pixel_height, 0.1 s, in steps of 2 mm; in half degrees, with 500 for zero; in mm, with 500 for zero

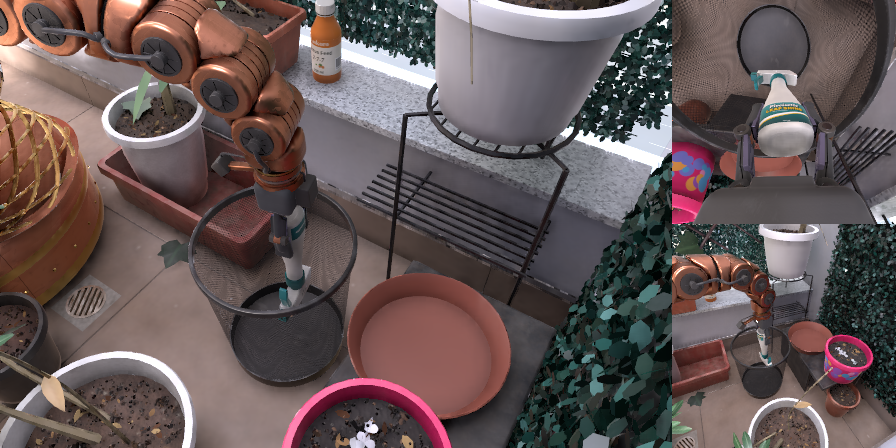R -75 622 524, 5 100 2, 35 -4 94, 50. Camera 919, -1 75 66, 100 1 0

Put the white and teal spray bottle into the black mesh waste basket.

R293253124502500503491
